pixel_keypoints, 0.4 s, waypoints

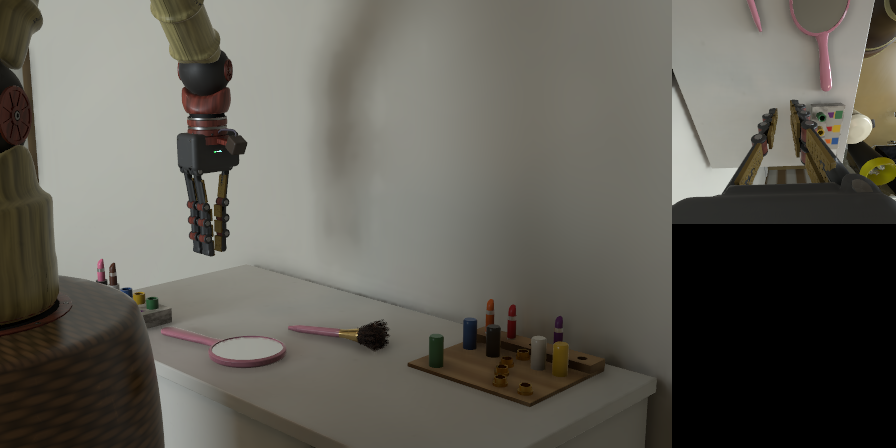R -204 27 1544, 1 98 21, -72 15 -67, 21. Base. Camera 477, -1 -98 -21

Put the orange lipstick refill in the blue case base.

R460421469471528470452535469 B500500500
